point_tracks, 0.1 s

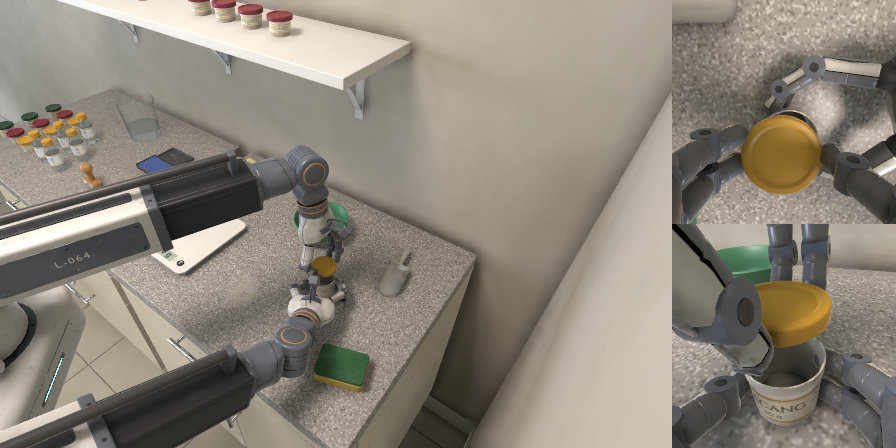R -28 137 913, 19 -32 93, 98 15 -15, 40, tips 0 -28 145, 12 29 146, -12 29 146. L -26 89 881, 11 78 61, -54 56 -63, 49, tips 0 33 145, 12 -33 146, -12 -34 147. Camera 735, 0 -74 -67
0: (308.9, 311.9, 0.802)
1: (309.6, 281.6, 0.917)
2: (335.4, 286.1, 0.908)
3: (0.000, -0.028, 0.145)
4: (0.012, 0.029, 0.146)
5: (-0.012, 0.029, 0.146)
10: (315.0, 220.4, 0.807)
11: (313.8, 274.1, 0.859)
12: (331.4, 254.1, 0.902)
13: (0.000, 0.033, 0.145)
14: (0.012, -0.033, 0.146)
15: (-0.012, -0.034, 0.147)

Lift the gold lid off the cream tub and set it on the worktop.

0: (308.9, 311.8, 0.801)
1: (312.6, 282.0, 0.916)
2: (332.2, 285.5, 0.909)
3: (0.000, 0.004, 0.131)
4: (0.012, 0.002, 0.138)
5: (-0.012, 0.002, 0.137)
10: (315.4, 217.4, 0.804)
11: (316.0, 269.3, 0.860)
12: (330.0, 253.6, 0.894)
13: (0.000, -0.001, 0.131)
14: (0.012, -0.006, 0.139)
15: (-0.012, -0.005, 0.138)
